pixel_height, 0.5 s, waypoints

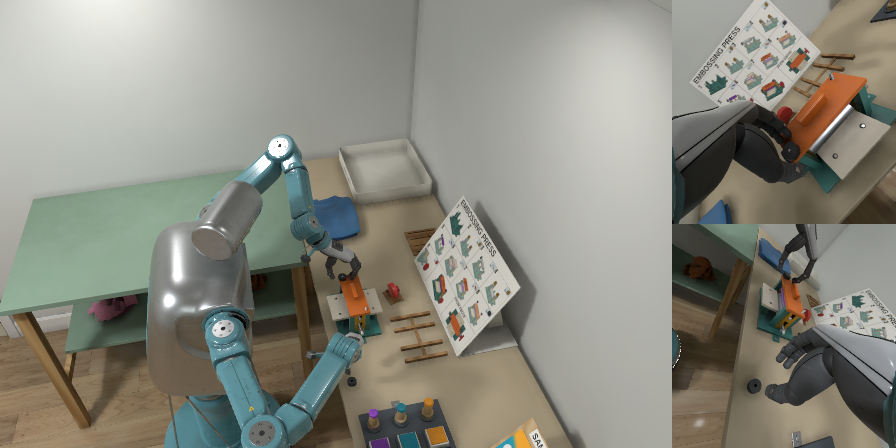R 2 1325 962, 0 100 1, 32 -1 95, 37, tips 15 21 124, 24 73 125, 6 73 125. L -18 1306 1279, 1 100 0, -100 1 -3, 44, tips 15 -16 125, 24 -75 126, 6 -75 126. Base. Camera 1423, -2 65 76, 100 3 0

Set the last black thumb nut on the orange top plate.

R350362098500500500499t500500500i500500500m500500500 L341274118500500500488t500493500i500506500m500505500 B500500500
